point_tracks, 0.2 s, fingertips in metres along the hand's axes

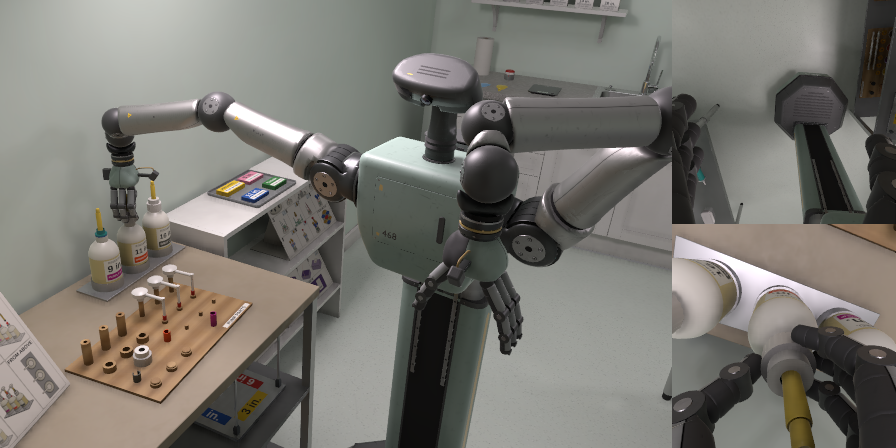R -590 -31 1722, -2 93 38, 2 38 -93, 35, tips 0 -24 145, 23 15 145, 0 29 147, -23 16 146. L 194 142 913, -5 90 44, -83 -28 49, 126, tips 0 76 145, 23 -74 147, 0 -74 147, -23 -74 147. Base. Camera 940, 5 -90 -44
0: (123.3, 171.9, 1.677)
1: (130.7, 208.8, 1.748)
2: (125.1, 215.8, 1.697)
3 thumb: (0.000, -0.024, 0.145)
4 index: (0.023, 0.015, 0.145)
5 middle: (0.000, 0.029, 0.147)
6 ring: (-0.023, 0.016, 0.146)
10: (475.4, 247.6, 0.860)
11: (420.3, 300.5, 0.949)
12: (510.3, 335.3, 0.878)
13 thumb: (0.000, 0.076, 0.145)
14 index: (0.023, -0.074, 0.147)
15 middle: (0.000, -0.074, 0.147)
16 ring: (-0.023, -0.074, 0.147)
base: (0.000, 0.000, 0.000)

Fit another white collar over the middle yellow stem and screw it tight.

0: (125.6, 172.0, 1.681)
1: (133.9, 210.3, 1.742)
2: (123.3, 214.3, 1.708)
3 thumb: (0.000, -0.004, 0.138)
4 index: (0.023, 0.009, 0.143)
5 middle: (0.000, 0.008, 0.142)
6 ring: (-0.023, 0.005, 0.142)
10: (475.0, 247.2, 0.861)
11: (420.0, 300.2, 0.949)
12: (509.9, 334.9, 0.878)
